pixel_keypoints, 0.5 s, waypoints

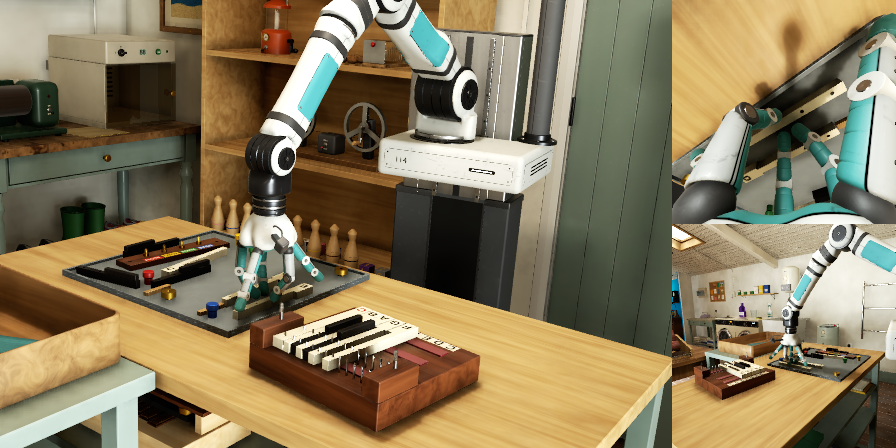R -126 123 1496, -5 96 26, -80 -20 56, 20, tips 0 -18 146, 111 -36 131, 11 14 147, -11 15 147, -109 -35 133. Base. Camera 1358, 5 -96 -26

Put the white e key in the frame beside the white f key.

R432512502t500501499i502499498m500500500r500499499l497499497 B500500500
